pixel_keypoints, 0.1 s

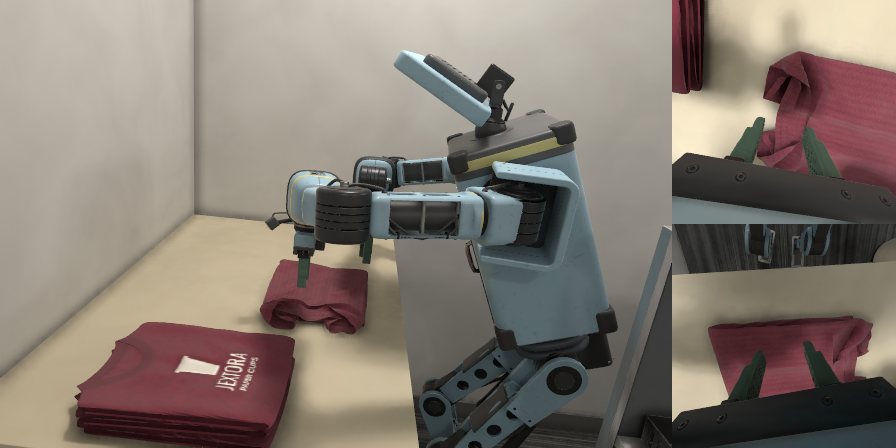R 78 85 1346, -8 97 23, 10 24 -97, 50. L -79 130 1201, -9 97 23, 5 -22 97, 50. Base. Camera 617, 9 -95 -31

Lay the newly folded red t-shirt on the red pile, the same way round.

R532481500526540500530552500 L472503515469567515465580516 B499505517
